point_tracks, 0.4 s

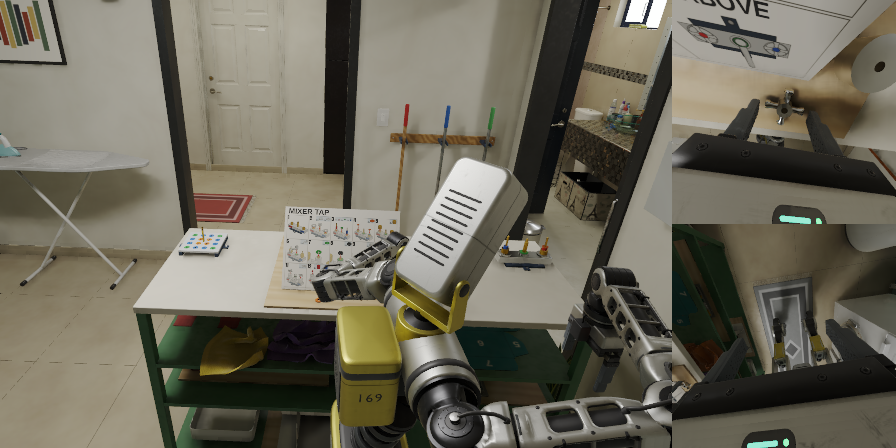R 529 301 930, -3 90 44, 6 44 -89, 110. L 196 248 1521, -3 90 44, 100 7 -7, 66. Base. Camera 927, 3 -90 -44
0: (598.7, 318.7, 0.877)
1: (565.8, 342.6, 0.989)
2: (600.4, 387.2, 0.872)
10: (394.2, 264.6, 1.468)
11: (403.3, 295.0, 1.518)
12: (378.6, 292.9, 1.524)
base: (0.000, 0.000, 0.000)

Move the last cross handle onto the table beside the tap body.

0: (598.7, 318.7, 0.877)
1: (565.8, 342.6, 0.989)
2: (600.4, 387.3, 0.872)
10: (393.8, 269.0, 1.476)
11: (402.9, 299.0, 1.526)
12: (378.4, 297.0, 1.532)
